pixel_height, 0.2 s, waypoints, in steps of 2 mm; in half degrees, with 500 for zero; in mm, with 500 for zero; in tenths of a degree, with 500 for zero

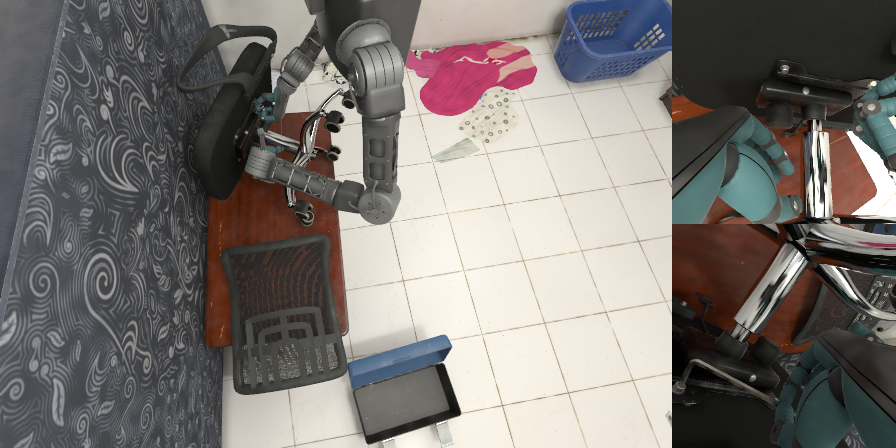R -256 1095 786, -95 32 -3, 26 70 -66, 0, tips 18 38 107, 20 51 108, 7 45 63, -10 43 56. L -190 1143 675, 53 62 58, 82 -55 -17, 22, tips 15 -28 124, 21 -66 126, 4 -66 125, -12 -66 122. Base. Camera 1839, 1 94 34, 100 -1 0

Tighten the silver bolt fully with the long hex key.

R254107377486501503500t503518488i503484488m500500501r500500500 L275148349500500500499t500501499i500500500m500500500r500500500 B500500500
